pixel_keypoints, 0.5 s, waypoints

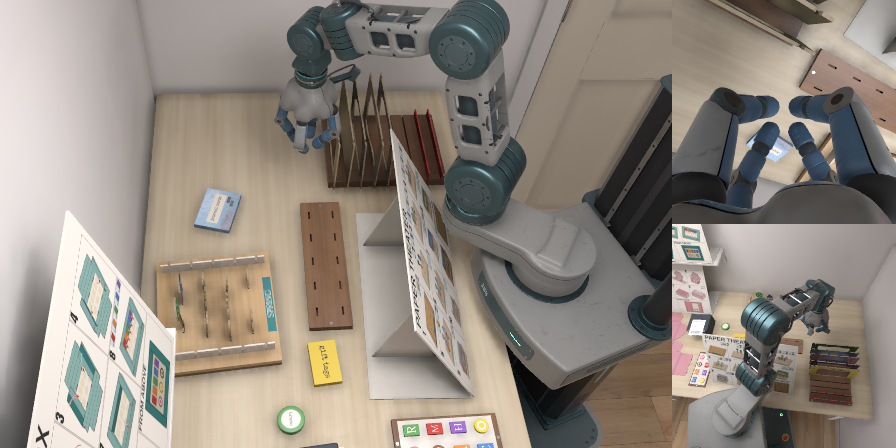R -58 -170 1421, -8 59 80, -25 77 -59, 22, tips 0 -20 158, 20 0 157, 0 20 157, -20 0 158. Base. Camera 2017, 7 -59 -80

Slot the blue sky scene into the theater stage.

R521226536520287533505303533t500501499i500500500m500500500r500500500 B500500500
